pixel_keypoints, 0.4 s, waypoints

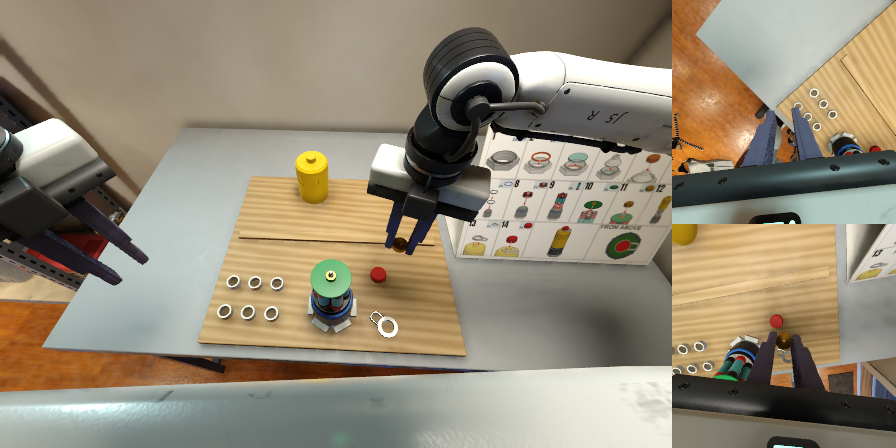R 107 30 426, 0 57 82, 93 30 -20, 23. L -273 51 329, -1 57 82, 60 -65 46, 25. Base. Head -2 55. Camera 1323, 0 -57 -82

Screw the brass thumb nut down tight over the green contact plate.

R542448335520530367542532384 L200468506 B500500500 E501500
